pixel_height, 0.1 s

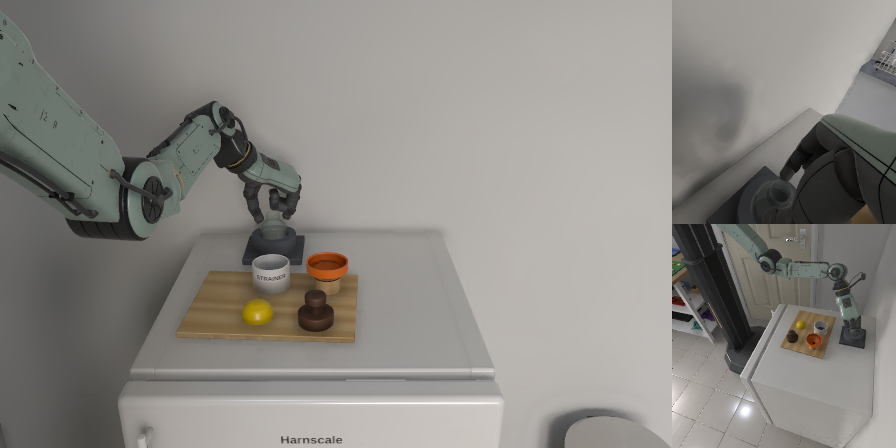R -130 461 1156, -10 95 30, 95 0 31, 23, tips 19 27 148, 20 85 150, 8 53 79, -14 51 69. Camera 551, 0 39 92, 100 0 0

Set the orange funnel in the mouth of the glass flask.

R272210096500500500502t500498500i500503500m500499506r501498508
